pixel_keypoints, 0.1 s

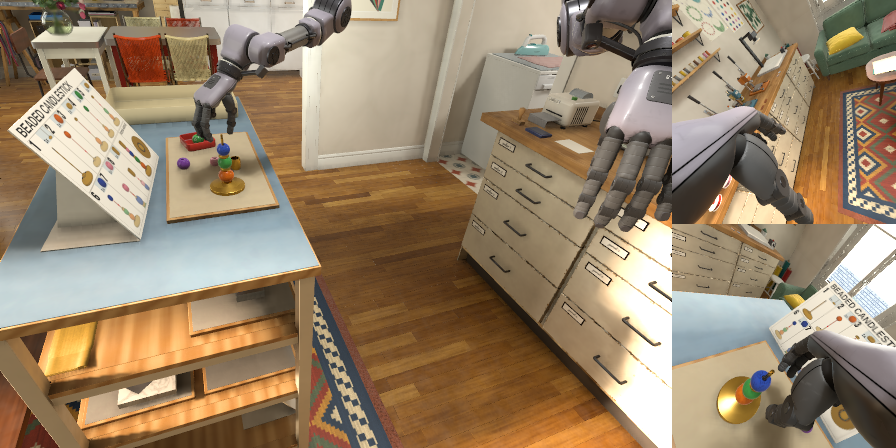R -296 -231 955, -6 81 58, -65 41 -64, 48, tips 15 15 124, 23 78 125, 5 78 125, -11 40 63, -27 38 56. L 308 -41 450, -6 81 58, 51 -48 72, 96, tips 15 12 123, 26 -105 124, 5 -106 125, -16 -106 122, -40 -102 103. Base. Camera 542, 6 -81 -58

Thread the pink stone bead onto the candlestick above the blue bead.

R375305554392367551368379549t500499500i500501500m500501500r500500503l500499503 L810294500 B500500500
